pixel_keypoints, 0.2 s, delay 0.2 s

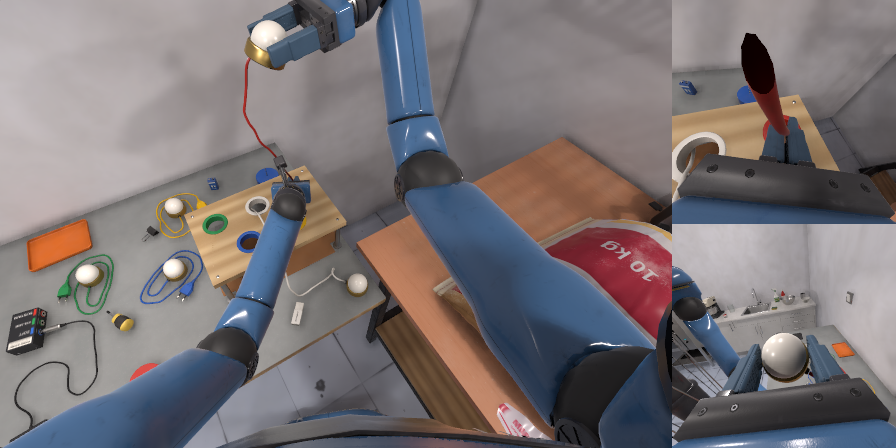R -100 -263 482, -85 51 -15, -51 -70 49, 61. L -119 -117 927, -7 -39 92, 100 -7 4, 8. Base. Head -8 55. Camera 1733, 0 -57 -82

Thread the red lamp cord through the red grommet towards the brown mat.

R500210547444277555425245542 L456458537466439533450440532 B500500500 E500500
